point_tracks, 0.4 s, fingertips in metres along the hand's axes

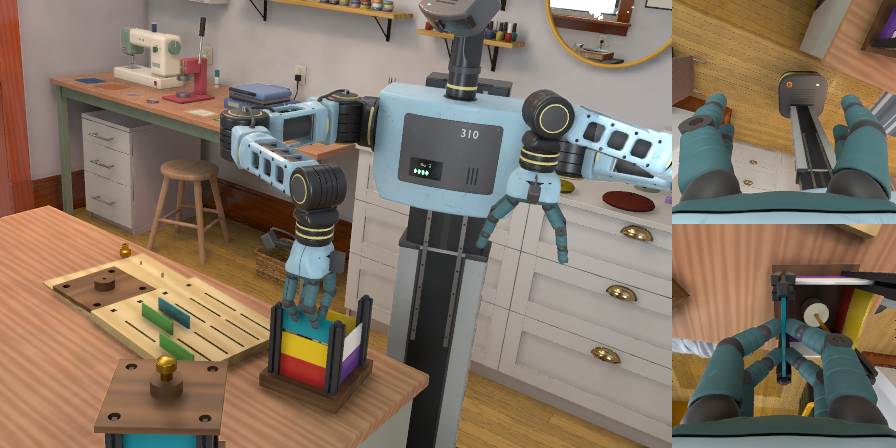R -45 148 1150, -8 93 36, 44 -29 85, 0, tips 19 -7 130, 19 7 130, -19 7 131, -19 -7 131. L 311 33 1182, -8 93 37, -96 -18 24, 112, tips 19 66 131, 19 -66 131, -19 -66 131, -19 66 131. Base. Camera 712, 8 -93 -36
0: (312.3, 246.6, 1.106)
1: (304.1, 316.9, 1.142)
2: (310.0, 312.0, 1.158)
3 thumb: (0.019, -0.007, 0.130)
4 index: (0.019, 0.007, 0.130)
5 middle: (-0.019, 0.007, 0.131)
6 ring: (-0.019, -0.007, 0.131)
10: (534.8, 174.4, 1.138)
11: (481.9, 235.9, 1.198)
12: (562.4, 250.4, 1.167)
13 thumb: (0.019, 0.066, 0.131)
14 index: (0.019, -0.066, 0.131)
15 middle: (-0.019, -0.066, 0.131)
16 ring: (-0.019, 0.066, 0.131)
base: (0.000, 0.000, 0.000)

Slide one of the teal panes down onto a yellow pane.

0: (312.3, 249.3, 1.109)
1: (304.1, 319.5, 1.143)
2: (309.9, 314.6, 1.160)
3 thumb: (0.019, -0.008, 0.130)
4 index: (0.019, 0.008, 0.130)
5 middle: (-0.019, 0.008, 0.131)
6 ring: (-0.019, -0.008, 0.131)
10: (534.7, 174.3, 1.139)
11: (481.9, 235.8, 1.198)
12: (562.4, 250.2, 1.167)
